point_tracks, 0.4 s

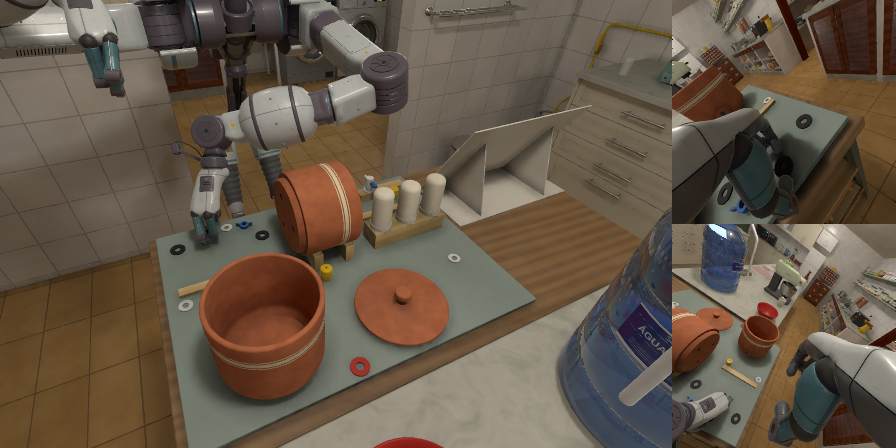R -398 -243 677, -2 77 64, 43 58 -69, 29, tips 24 24 133, 25 92 135, 9 54 93. L -320 24 960, -1 77 64, -6 -64 76, 26, tips 24 -26 133, 25 -90 135, 9 -54 92. Base. Camera 656, 2 -77 -64
0: (91.9, 16.4, 0.600)
1: (117.5, 85.9, 0.694)
2: (118.3, 94.8, 0.660)
3: (0.024, 0.024, 0.133)
4: (0.025, 0.092, 0.135)
5: (0.009, 0.054, 0.093)
10: (201.8, 194.6, 0.883)
11: (213.7, 226.5, 0.978)
12: (210.3, 238.1, 0.943)
13: (0.024, -0.026, 0.133)
14: (0.025, -0.090, 0.135)
15: (0.009, -0.054, 0.092)
base: (0.000, 0.000, 0.000)

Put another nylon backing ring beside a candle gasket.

0: (91.8, 16.4, 0.600)
1: (117.4, 85.9, 0.693)
2: (118.2, 94.7, 0.660)
4: (0.025, 0.092, 0.134)
5: (0.008, 0.054, 0.093)
10: (200.7, 190.3, 0.875)
11: (212.7, 223.0, 0.969)
12: (209.3, 234.3, 0.935)
13: (0.024, -0.027, 0.133)
14: (0.025, -0.089, 0.135)
